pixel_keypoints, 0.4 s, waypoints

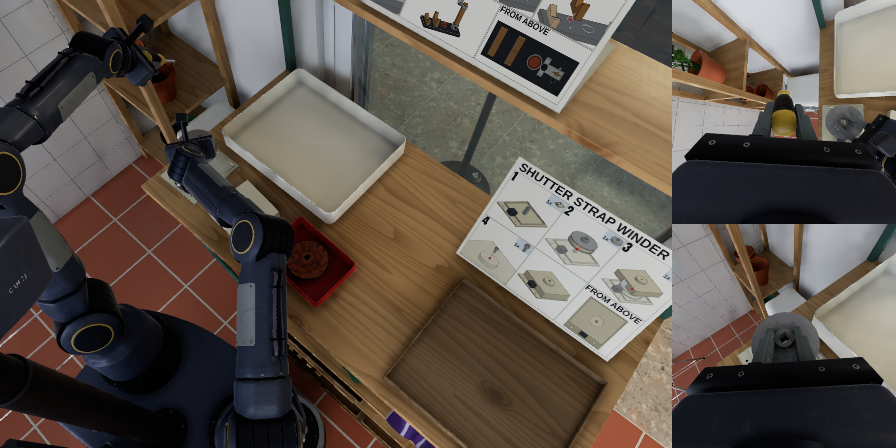R -368 -214 1275, -19 -39 90, 97 -23 11, 27. L -416 -367 1094, 6 -29 96, 62 76 19, 28. Base. Camera 1157, 0 -47 -88

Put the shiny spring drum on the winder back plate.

R357407536356390534364387532 L288250500317258497311248502 B500500500
